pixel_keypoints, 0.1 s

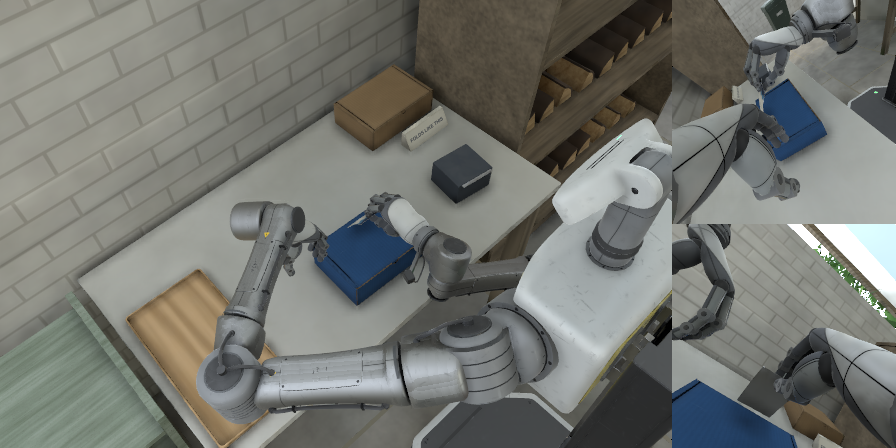R 88 -19 1484, -44 -5 89, -46 -84 -27, 0, tips 18 46 133, 24 59 134, 7 60 134, -11 57 130. L -69 89 1432, 0 67 74, -75 49 -44, 59, tips 12 -13 134, 25 -88 136, 6 -88 136, -12 -89 132. Base. Camera 2173, -4 -59 -81

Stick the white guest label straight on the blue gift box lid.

R564494504538495504535484504t495507497i499495498m500497499r500500500 L469498508458562508483539506t500500500i500500500m500500500r500499500 B500500500
